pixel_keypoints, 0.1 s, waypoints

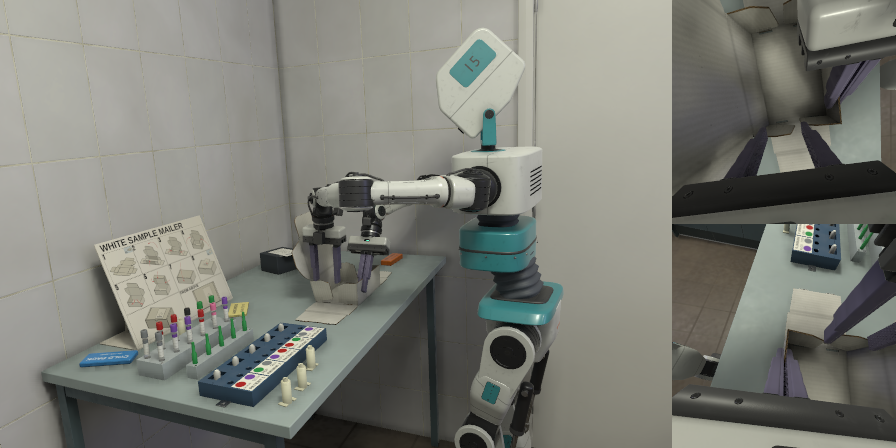R 82 202 1620, -17 93 -31, -91 -3 41, 3. L -29 169 1620, 5 97 25, 90 6 -42, 62. Base. Camera 559, -6 -98 -19

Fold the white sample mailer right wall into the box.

R531545501527599503522600501 L491529498505584498483582496 B500500500
